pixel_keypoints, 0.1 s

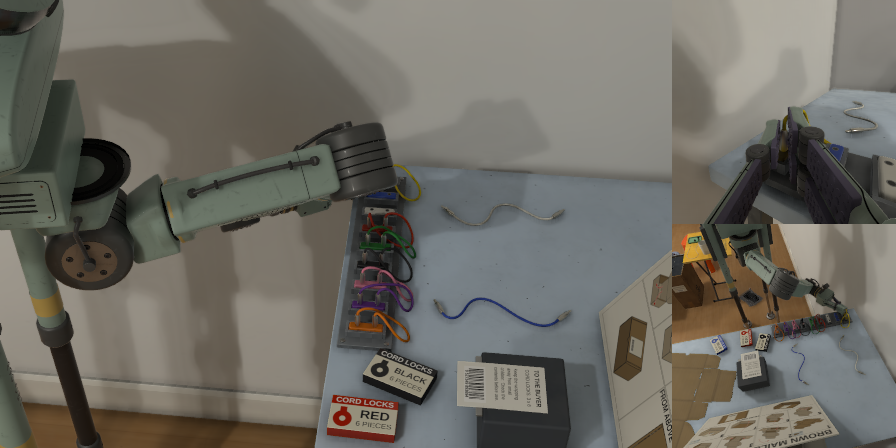R 58 -94 1629, 91 -28 30, 40 59 -70, 7. Base. Camera 1015, 0 -77 -64

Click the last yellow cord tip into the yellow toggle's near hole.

R469444499527409503536428497
